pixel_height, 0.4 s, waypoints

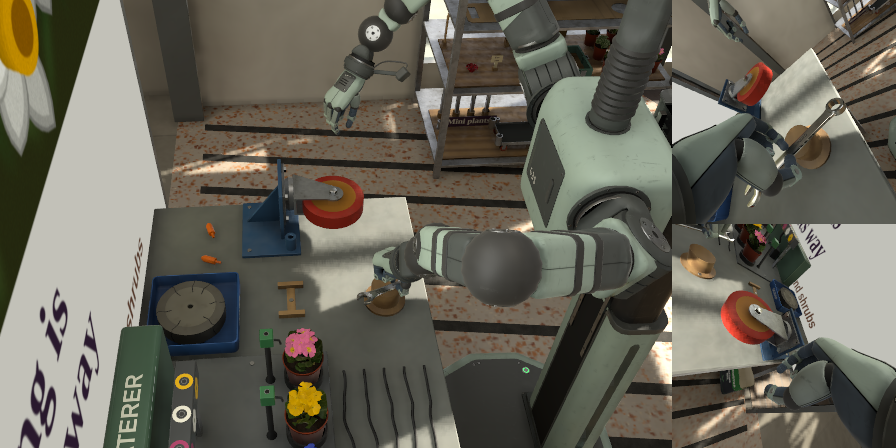R 29 924 1173, 0 100 0, -72 0 -69, 11, tips 13 23 104, 13 56 105, 5 37 62, -8 34 55. L 121 1003 810, 3 100 -4, 49 -5 -87, 3, tips 15 -27 90, 15 -49 92, 5 -37 54, -9 -36 48. Base. Camera 1082, 1 72 69, 100 -2 0

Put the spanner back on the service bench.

R342126158t500500500i501499500m499500500r500500500 L389310075497447497497t500493497i501507496m500500500r500500500 B500500500
